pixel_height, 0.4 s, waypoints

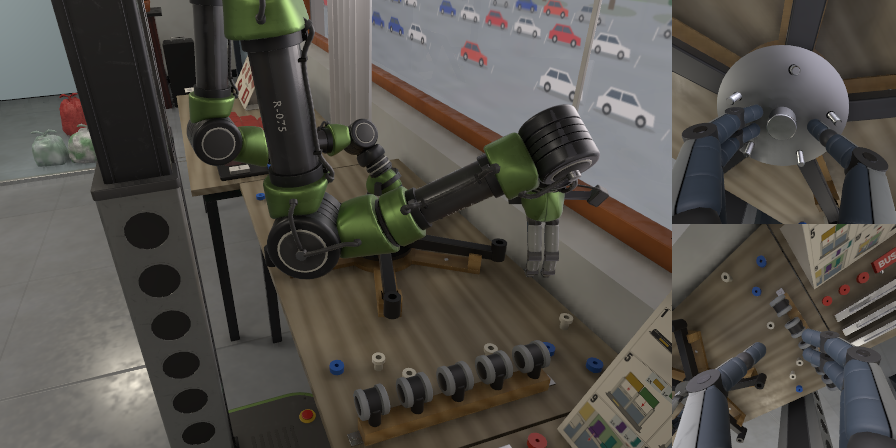R 301 448 652, 11 99 4, -20 6 -98, 40, tips 0 -29 145, 12 28 147, -12 28 146. L 100 648 1109, -1 100 2, 87 2 -49, 50, tips 0 35 145, 12 -31 146, -12 -34 146. Base. Camera 740, -2 50 86, 100 3 0

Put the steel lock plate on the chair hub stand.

R530259283500491496499t500500500i500501500m500500500 L382204144500498500499t500499501i500500500m500502500 B500500500
